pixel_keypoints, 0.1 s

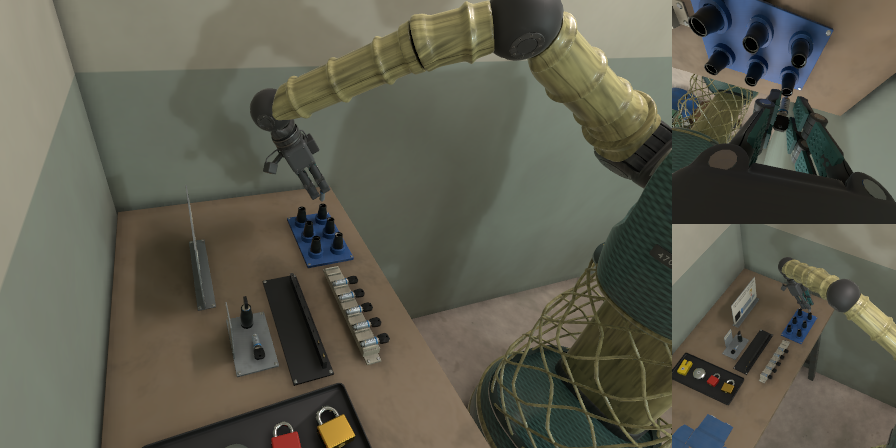R -48 -94 1016, 38 62 69, -34 -60 72, 19. Base. Camera 676, 9 -78 -61

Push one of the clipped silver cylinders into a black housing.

R458389504481446509479440496 B500500500
